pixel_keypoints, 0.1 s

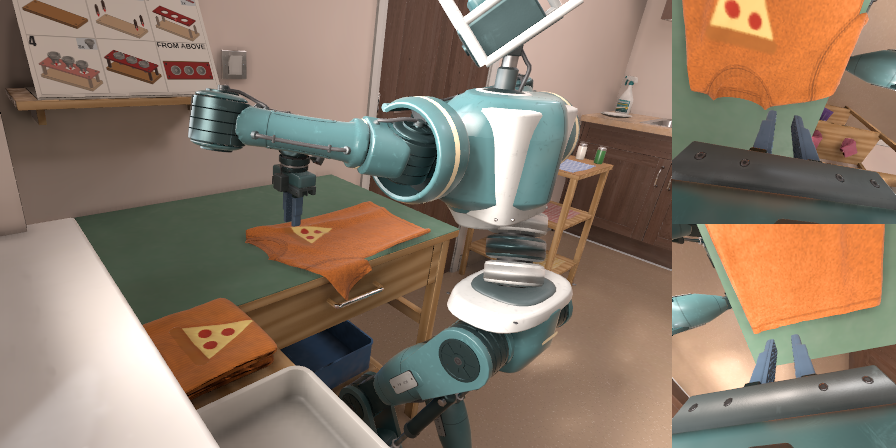R 232 -102 1295, -7 92 40, -64 -34 69, 22. L -104 -13 1031, -8 92 38, 63 34 -69, 22. Base. Camera 516, 7 -92 -39

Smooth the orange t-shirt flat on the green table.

R582392502585455495567445509 L457422502465502492448487511 B500500500
